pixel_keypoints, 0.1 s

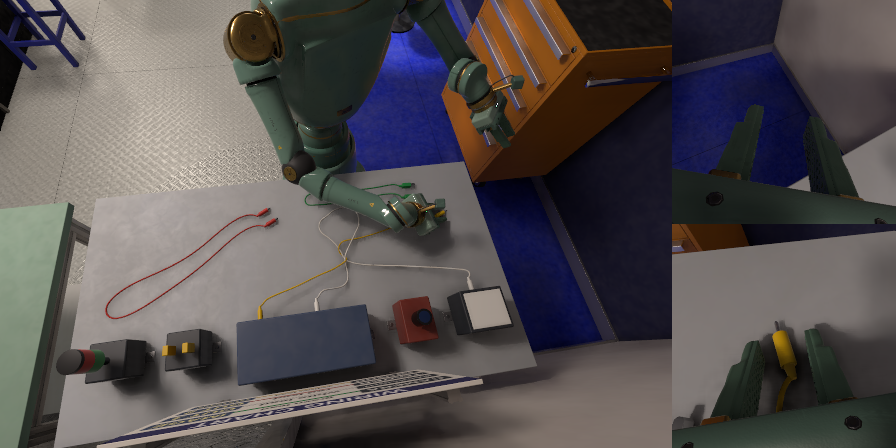R 306 -31 924, 74 -4 67, 36 86 -35, 34. L 468 -236 848, 69 60 40, -47 80 -38, 33. Base. Camera 840, 4 -39 -92

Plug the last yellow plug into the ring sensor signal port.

R578484506598474505604493508 L647321500666380500671360500 B500500500
